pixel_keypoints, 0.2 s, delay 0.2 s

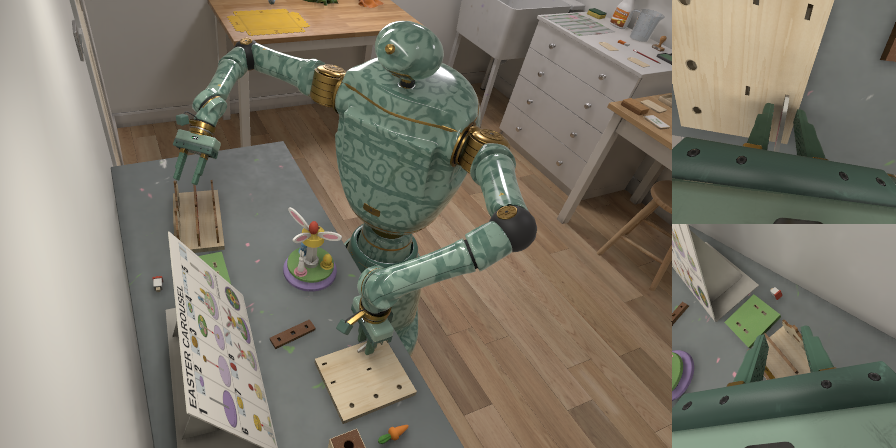R -402 -124 1313, -27 95 -12, -95 -26 15, 43. L 71 282 1153, -9 73 68, -41 -65 64, 27. Base. Camera 1023, 10 -73 -68

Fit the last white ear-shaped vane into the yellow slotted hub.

R364368500 L535636509523668508532692508 B500500500
